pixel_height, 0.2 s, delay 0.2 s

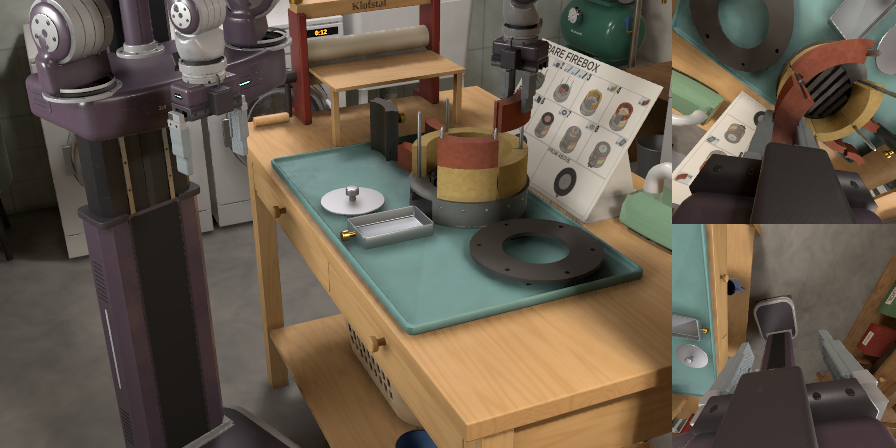R -210 489 1233, 0 100 0, -72 0 -69, 94. L 327 545 1586, 0 100 0, -77 0 64, 31. Base. Camera 792, -2 45 90, 100 4 0

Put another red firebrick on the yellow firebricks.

R212155304 L515126198500500500469 B500500500
